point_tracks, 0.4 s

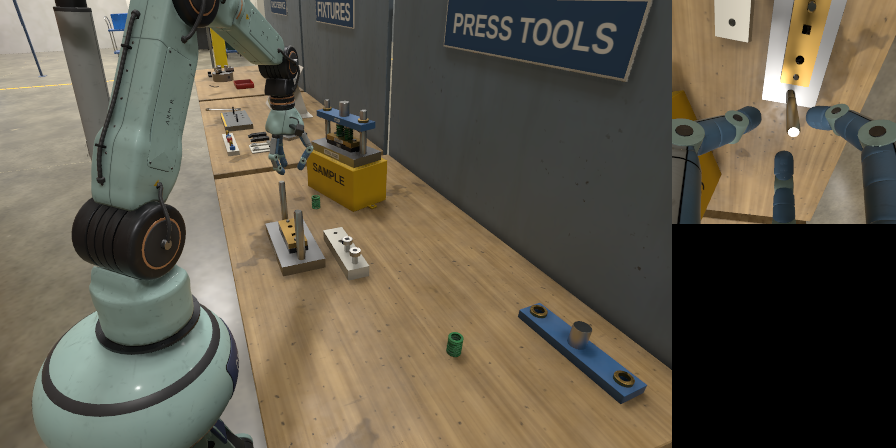R -123 -152 1064, 4 87 49, -100 2 3, 43, tips 0 -30 146, 26 15 147, -26 15 147. Base. Camera 608, -2 -87 -50
0: (283.1, 118.4, 1.005)
1: (299.8, 164.1, 1.063)
2: (275.5, 164.7, 1.065)
3: (0.000, -0.030, 0.146)
4: (0.026, 0.015, 0.147)
5: (-0.026, 0.015, 0.147)
base: (0.000, 0.000, 0.000)

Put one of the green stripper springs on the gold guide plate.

0: (299.3, 115.4, 1.098)
1: (311.8, 159.6, 1.144)
2: (292.7, 156.3, 1.171)
